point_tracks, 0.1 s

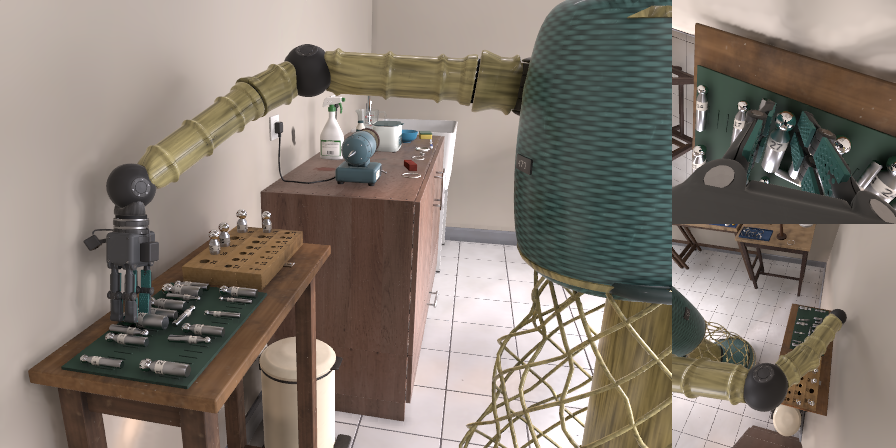R -386 161 1034, -3 100 7, 22 -6 97, 32. Camera 510, 0 -95 -31
0: (130.3, 245.1, 1.026)
1: (121.9, 311.3, 1.009)
2: (138.1, 305.5, 1.060)

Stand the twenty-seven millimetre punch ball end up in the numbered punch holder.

0: (130.4, 247.6, 1.026)
1: (121.8, 313.9, 1.009)
2: (138.0, 307.9, 1.060)
